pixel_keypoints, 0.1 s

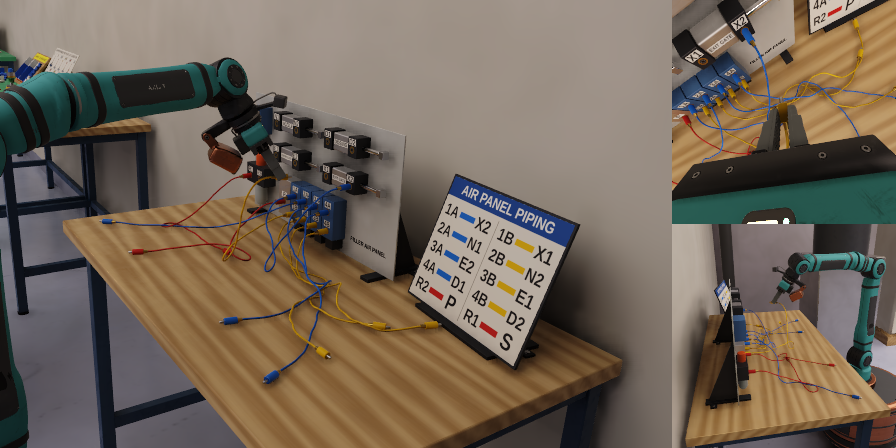R -123 -110 1438, 48 78 39, 23 32 -92, 12. Base. Camera 617, 5 -95 -32

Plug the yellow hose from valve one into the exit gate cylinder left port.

R424345529449409531452413540 B500500500
